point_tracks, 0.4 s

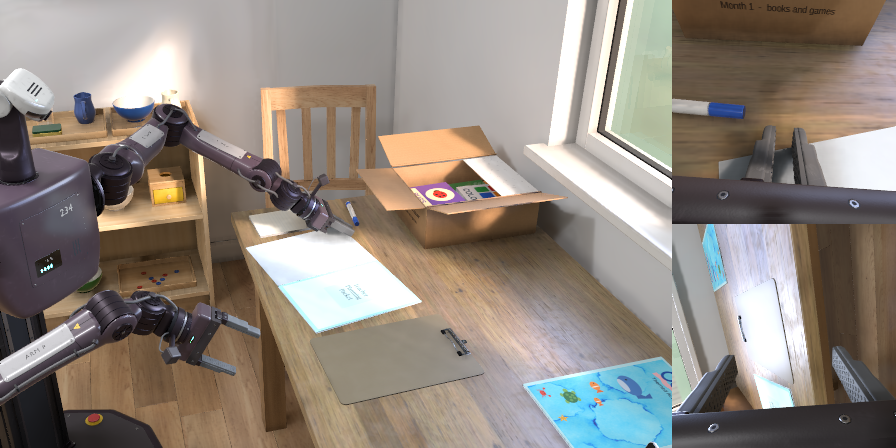R -185 249 1555, 85 40 35, -51 79 34, 90. L 34 15 2173, 80 44 41, 19 46 -87, 15. Camera 1056, 0 -88 -47
0: (184.8, 328.4, 1.512)
1: (254.0, 329.2, 1.536)
2: (227.6, 370.2, 1.573)
10: (311.9, 208.9, 2.124)
11: (348.6, 231.5, 2.158)
12: (346.0, 225.5, 2.188)

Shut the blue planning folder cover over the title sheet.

0: (184.8, 328.2, 1.512)
1: (254.0, 329.0, 1.536)
2: (227.6, 370.1, 1.573)
10: (298.3, 210.9, 2.117)
11: (335.1, 234.0, 2.152)
12: (332.7, 227.9, 2.182)
